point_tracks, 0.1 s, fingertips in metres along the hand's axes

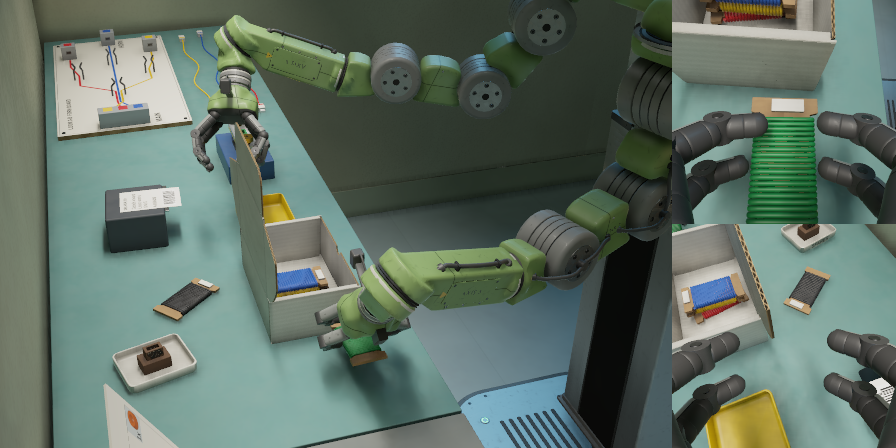R -196 -108 1579, -4 96 -27, -100 -3 6, 61, tips 18 -39 139, 18 39 140, -18 39 140, -18 -39 140. L 27 163 1343, -20 34 92, 95 -18 27, 32, tips 18 29 133, 18 -19 128, -18 -33 131, -18 33 131. Base. Camera 891, 0 -86 -52
0: (232.6, 103.5, 1.611)
1: (249.8, 164.8, 1.577)
2: (205.7, 163.7, 1.581)
3 thumb: (0.018, -0.039, 0.139)
4 index: (0.018, 0.039, 0.140)
5 middle: (-0.018, 0.039, 0.140)
6 ring: (-0.018, -0.039, 0.140)
10: (371.3, 308.5, 1.232)
11: (368.2, 324.1, 1.350)
12: (336.9, 331.0, 1.336)
13 thumb: (0.018, 0.029, 0.133)
14 index: (0.018, -0.019, 0.128)
15 middle: (-0.018, -0.033, 0.131)
16 ring: (-0.018, 0.033, 0.131)
base: (0.000, 0.000, 0.000)

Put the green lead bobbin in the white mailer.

0: (232.7, 103.5, 1.611)
1: (249.9, 164.8, 1.577)
2: (205.8, 163.7, 1.582)
3 thumb: (0.018, -0.038, 0.140)
5 middle: (-0.018, 0.038, 0.140)
6 ring: (-0.018, -0.038, 0.140)
10: (375.4, 288.6, 1.224)
11: (365.5, 306.3, 1.341)
12: (335.6, 315.5, 1.322)
14 index: (0.018, -0.018, 0.128)
15 middle: (-0.018, -0.025, 0.129)
16 ring: (-0.018, 0.025, 0.129)
